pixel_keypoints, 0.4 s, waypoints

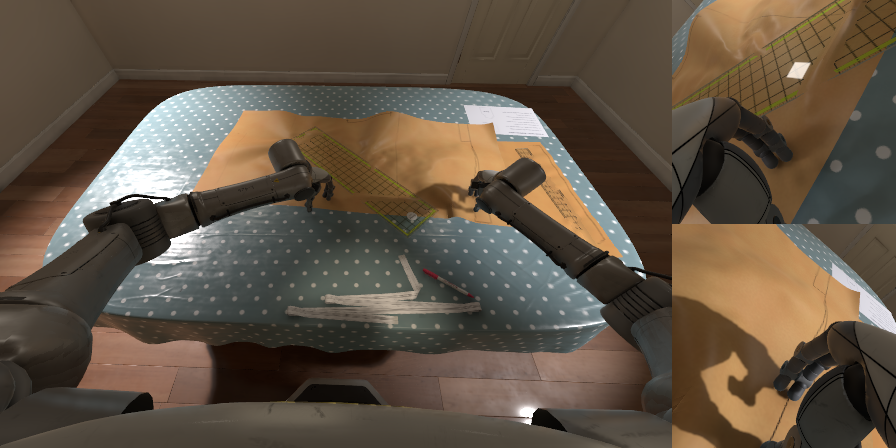R 443 -76 862, 3 58 81, 20 -80 57, 48, tips 13 19 134, 25 83 135, 6 83 135, -10 43 71. L -54 -69 851, -7 67 74, -59 57 -58, 64, tips 12 -11 134, 26 -90 135, 7 -93 135, -11 -44 71. Camera 664, 0 -59 -80

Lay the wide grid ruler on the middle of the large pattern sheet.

R652423505637475508635454501t501505499i500500500m500500500r500500500 L479425490471481493485463488t499501500i500499500m500502500r500500500
